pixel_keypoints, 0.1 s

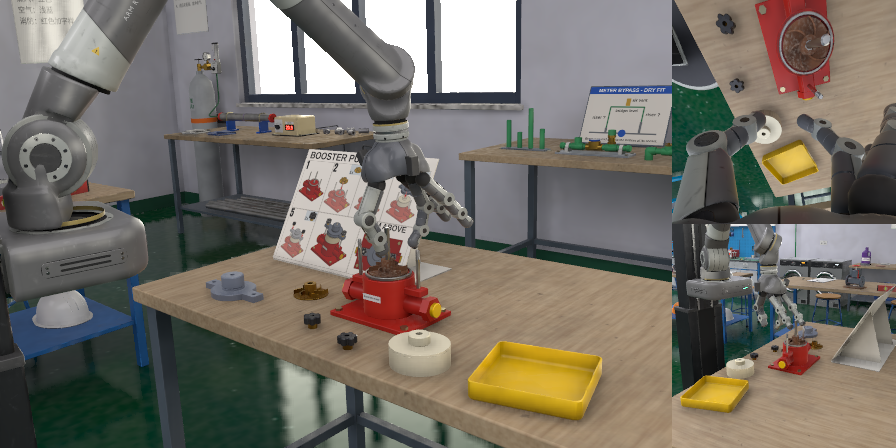R 110 27 1200, 10 96 25, 87 -20 45, 42, tips 0 -37 176, 30 125 156, 0 28 178, -30 125 157. Base. Camera 484, -5 -97 -23

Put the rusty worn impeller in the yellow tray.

R552405530543508531570500526t500505498i500497503m500491497r500498502 B500500500
